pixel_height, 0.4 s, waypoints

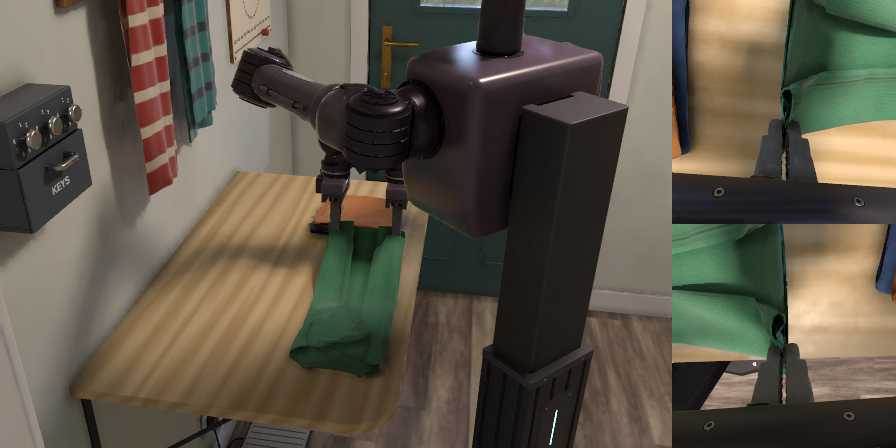R 136 759 1391, -2 100 -7, 18 7 98, 3. L -4 759 1418, -2 100 -7, -17 -7 -98, 3. Base. Camera 861, 0 47 88, 100 0 0

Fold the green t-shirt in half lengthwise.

R395218131508500498498 L333213132508500498499 B500500500
